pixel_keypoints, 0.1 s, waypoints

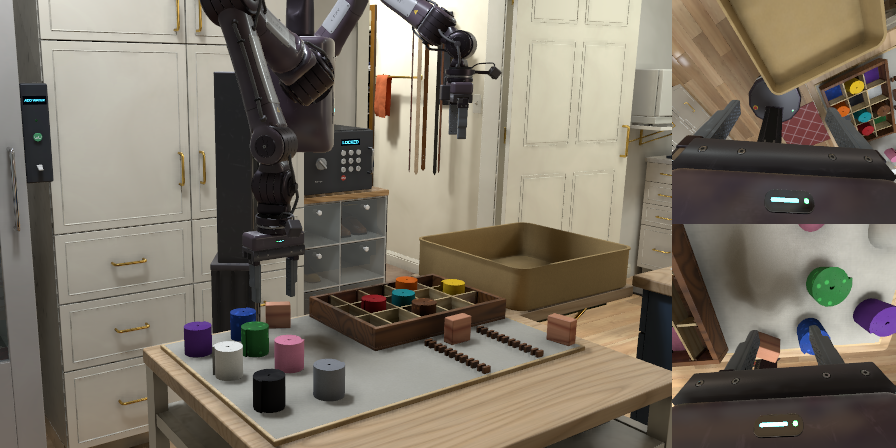R -119 132 1411, -2 98 21, -83 10 -55, 64. L 298 -227 1811, -1 98 21, 2 21 -98, 110. Base. Camera 523, 1 -98 -21

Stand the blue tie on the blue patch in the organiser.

R407513503429598504388609502 L622288500624365500615358500 B500500500
